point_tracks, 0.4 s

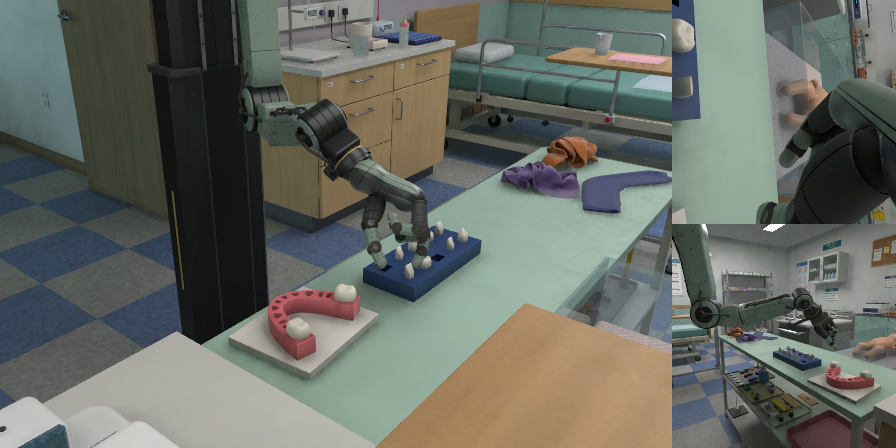R 104 56 1052, 2 98 -21, 100 -2 -2, 23, tips 20 27 149, 20 86 150, 8 52 89, -13 48 80. Camera 605, 0 -91 -41
0: (395.0, 187.1, 1.077)
1: (384.8, 257.1, 1.053)
2: (410.9, 256.5, 1.052)
3: (0.020, 0.027, 0.149)
4: (0.020, 0.086, 0.150)
5: (0.008, 0.052, 0.089)
6: (-0.013, 0.048, 0.080)

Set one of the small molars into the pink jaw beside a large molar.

0: (424.3, 175.5, 1.142)
1: (405.6, 239.2, 1.120)
2: (430.4, 241.3, 1.111)
4: (0.019, 0.085, 0.150)
5: (0.007, 0.053, 0.089)
